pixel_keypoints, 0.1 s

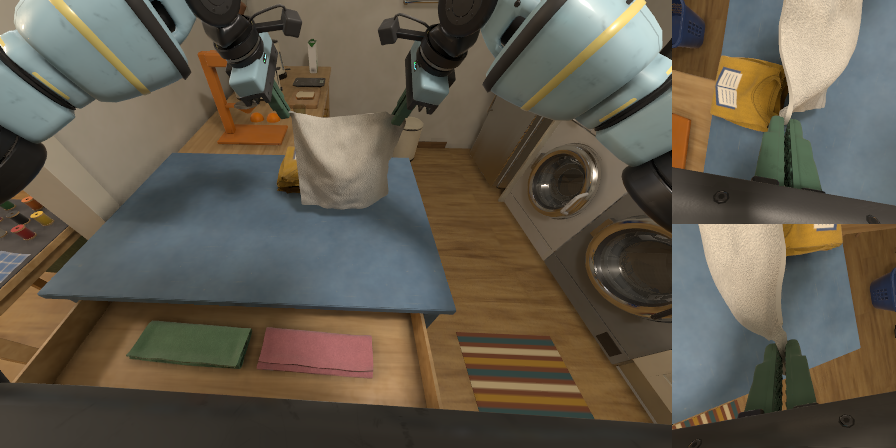R 128 -222 473, -22 27 94, 5 -96 29, 6. L -109 -234 472, 27 29 92, -5 96 -28, 3. Base. Head 3 48. Camera 1334, 0 -67 -74

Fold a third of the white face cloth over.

R596257500561348498560329502 L410245500446338498447320502 B500500500
